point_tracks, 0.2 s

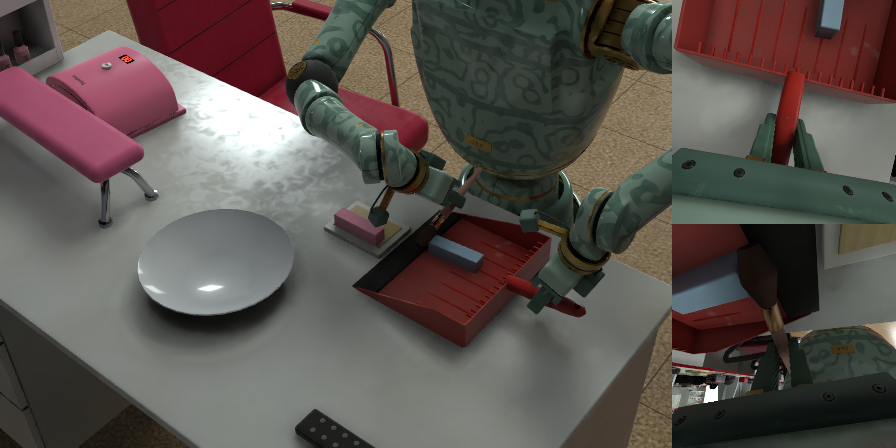R 194 -42 1571, 61 28 74, -67 -32 67, 13. L 308 112 1416, -25 56 79, 65 -51 57, 22. Camera 1849, -4 -76 -65
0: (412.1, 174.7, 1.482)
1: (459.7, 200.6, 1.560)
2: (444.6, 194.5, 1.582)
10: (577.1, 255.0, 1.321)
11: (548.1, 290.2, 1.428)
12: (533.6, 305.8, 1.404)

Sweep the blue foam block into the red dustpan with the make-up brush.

0: (417.0, 174.5, 1.475)
1: (461.7, 199.7, 1.557)
2: (452.4, 195.9, 1.571)
10: (577.5, 254.8, 1.321)
11: (544.3, 293.7, 1.422)
12: (537.3, 301.2, 1.410)
